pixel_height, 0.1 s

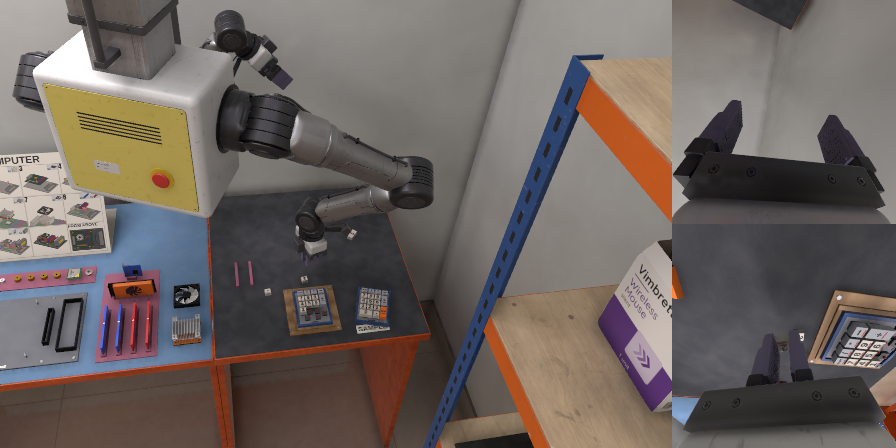R 7 1235 1117, 0 100 0, 48 0 -88, 15. L -101 781 1352, 61 74 28, -43 1 90, 94. Base. Camera 1298, 5 70 71, 100 -7 0

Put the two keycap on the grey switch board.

R309267062500549500495 L276071517 B500500500
